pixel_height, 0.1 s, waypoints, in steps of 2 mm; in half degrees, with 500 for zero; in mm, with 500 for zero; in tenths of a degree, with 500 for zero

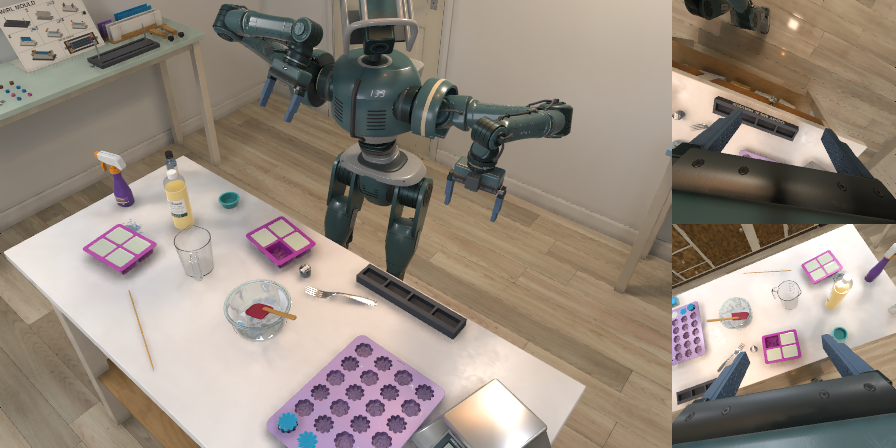R -172 731 1313, -43 82 -37, -65 0 76, 101. L 315 888 1090, -6 100 -4, 85 3 -53, 110. Base. Camera 2053, -1 65 76, 100 2 0

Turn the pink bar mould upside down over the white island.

R275109661 L462221567499500501500
